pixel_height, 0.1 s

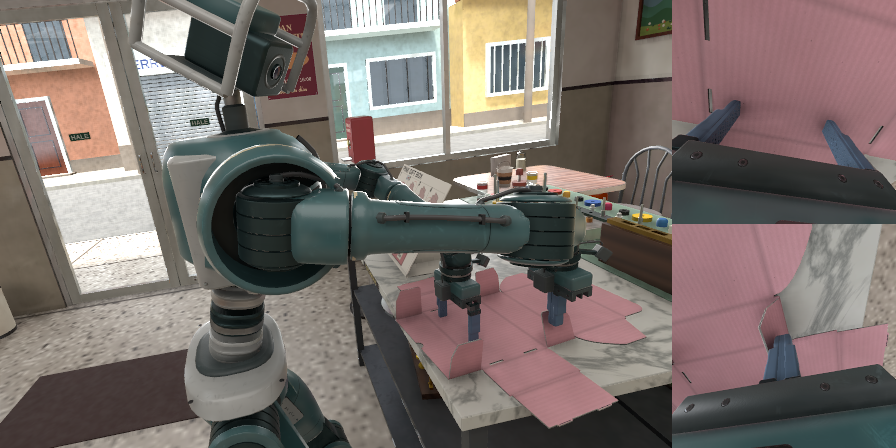R 394 469 693, 2 100 2, 29 1 -96, 0. L 220 515 776, 0 100 0, 30 0 -96, 110. Base. Camera 530, -3 30 95, 99 11 0

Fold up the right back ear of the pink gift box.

R547322038500500500501 L455328001501501501501 B500500500
